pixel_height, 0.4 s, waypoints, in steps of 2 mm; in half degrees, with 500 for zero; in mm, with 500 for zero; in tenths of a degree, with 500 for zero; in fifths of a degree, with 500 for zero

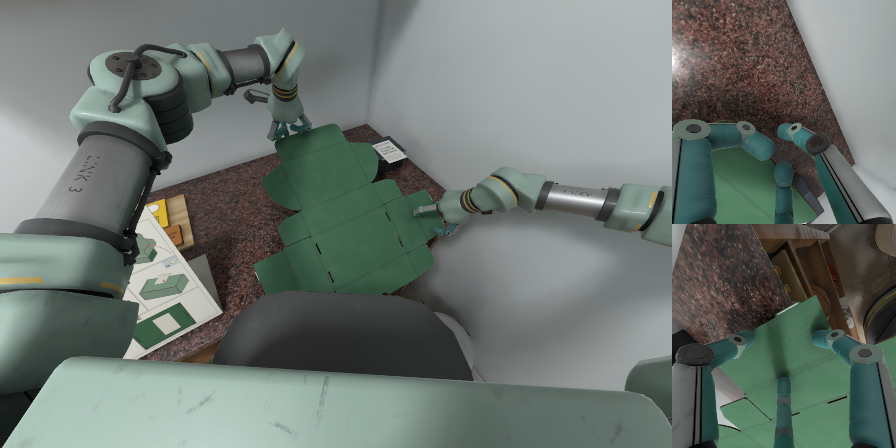R 293 545 429, -23 89 40, -54 22 -81, 73, tips 0 -45 147, 38 22 147, -38 22 147. L -153 388 631, -19 93 33, -45 -38 81, 9, tips 0 0 146, 17 -10 108, -16 -9 108. Base. Head 3 54. Camera 1393, 0 81 59, 100 0 0

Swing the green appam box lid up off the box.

R429216422501500501503t500501500i503502501m498500500 L288136501500501500501t500499500i500501500m500500500 B500500500
